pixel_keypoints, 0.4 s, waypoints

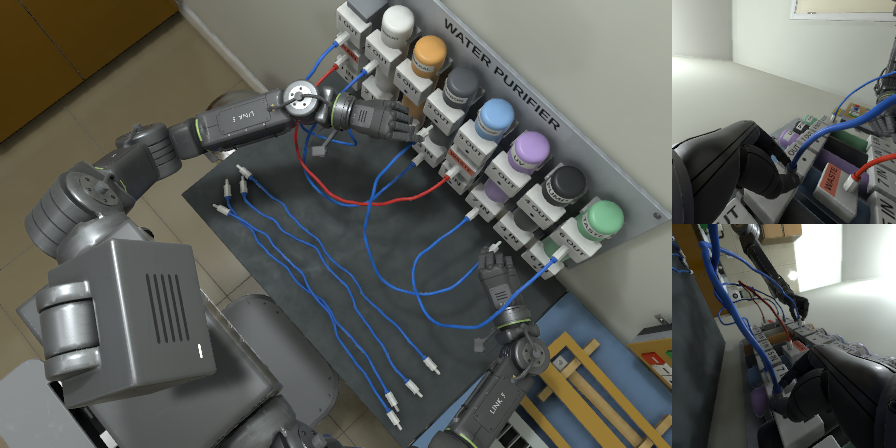R 291 60 1160, 11 -63 77, -50 -71 -50, 3, tips 13 28 104, 13 51 105, 5 38 53, -9 36 47, -18 35 43. L 137 -149 1051, 89 17 42, -39 -21 90, 4, tips 13 -27 104, 14 -49 105, 5 -38 52, -9 -36 47, -18 -35 43. Base. Camera 1286, 0 -26 -97

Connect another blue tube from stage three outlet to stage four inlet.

R658610503655547500651537503t501513496i502488496r500500500l500500500 L520339496576365497582366501t501488497i502511496m500500501r500501500l500500500 B500500500
